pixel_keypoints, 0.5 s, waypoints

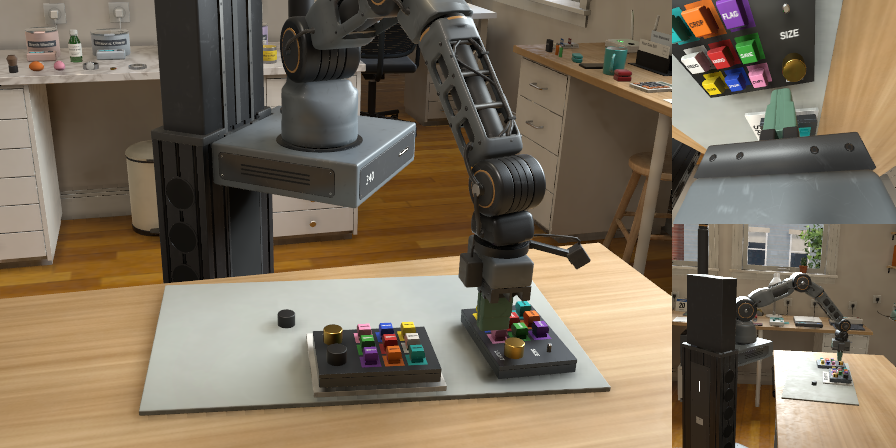R 207 126 1049, -1 92 38, 17 38 -91, 0. Base. Camera 1392, 1 -92 -38

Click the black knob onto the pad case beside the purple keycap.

R515478559509584571518612541 B500500500
